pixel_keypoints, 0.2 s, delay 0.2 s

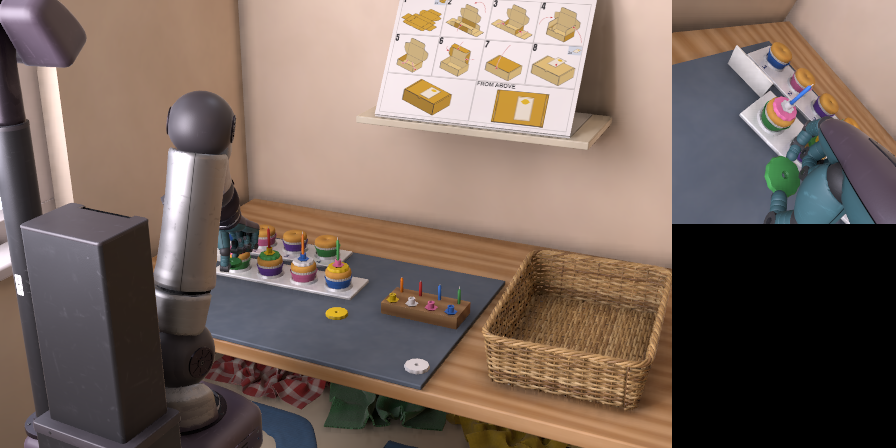R -210 86 1859, 2 93 37, 22 -36 90, 21, tips 16 22 107, 17 71 107, 6 45 65, -10 41 58, -22 41 52. Camera 830, -2 -93 -37

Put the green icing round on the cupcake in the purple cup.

R416417524416501527421495519t500503499i501496499m500500500r499501499l500500500
